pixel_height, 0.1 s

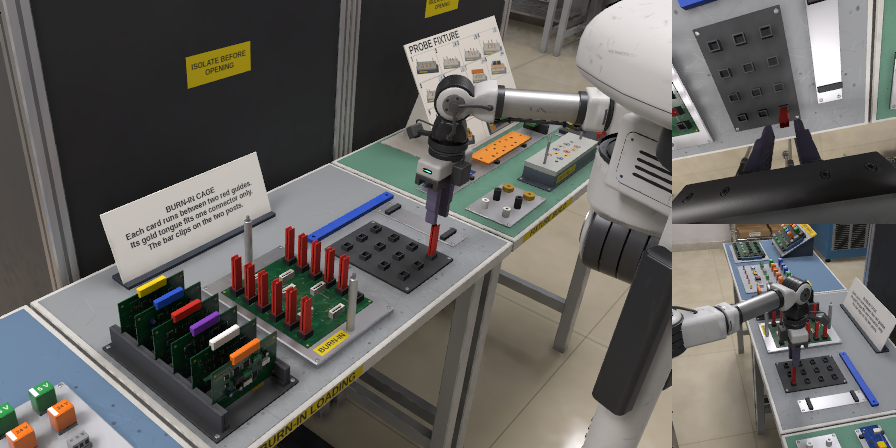R 217 632 1084, -1 100 0, 65 1 76, 29. Base. Camera 737, 2 52 85, 100 -5 0

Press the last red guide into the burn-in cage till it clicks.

R436213103500500500500 B500500500
